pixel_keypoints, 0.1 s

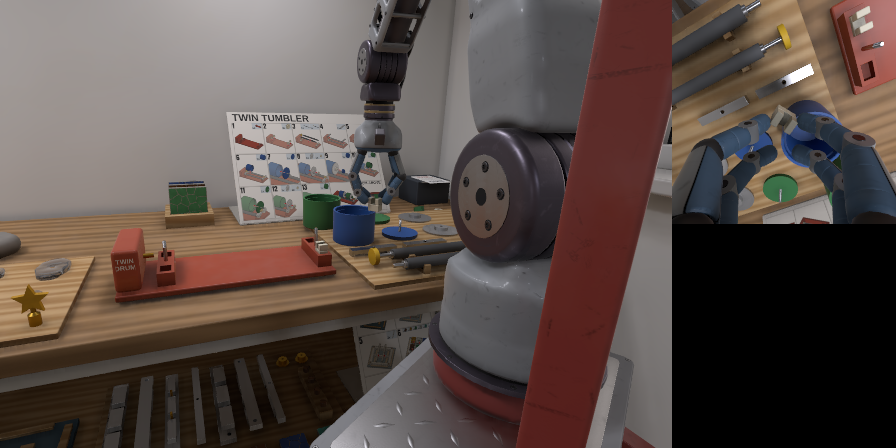R 79 -59 817, -2 96 29, -100 -3 3, 25, tips 18 -20 147, 18 21 147, -18 16 145, -18 -15 145. Base. Camera 290, 3 -96 -28

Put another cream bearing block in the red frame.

R509366470514459469499457472t500503498i500495499m500500500r500500499 B500500500
